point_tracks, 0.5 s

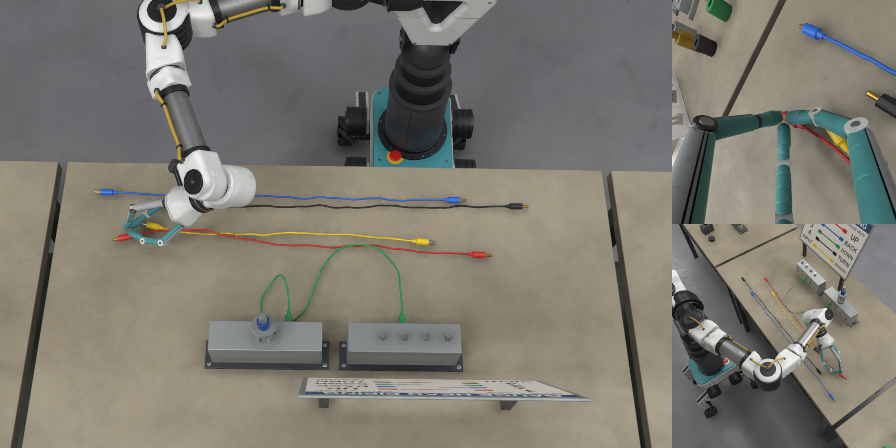R -429 7 1826, -78 27 56, 62 33 71, 4, tips 0 -8 199, 7 5 200, -7 4 199. Base. Camera 1703, 2 -43 -90
0: (169.6, 210.3, 1.759)
1: (126.5, 224.6, 1.817)
2: (135.4, 228.3, 1.834)
3: (0.000, -0.008, 0.199)
4: (0.007, 0.005, 0.200)
5: (-0.007, 0.004, 0.199)
base: (0.000, 0.000, 0.000)

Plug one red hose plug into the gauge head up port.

0: (167.9, 212.2, 1.766)
1: (124.7, 226.3, 1.824)
2: (134.2, 230.3, 1.842)
3: (0.000, -0.010, 0.199)
4: (0.008, 0.005, 0.200)
5: (-0.009, 0.005, 0.199)
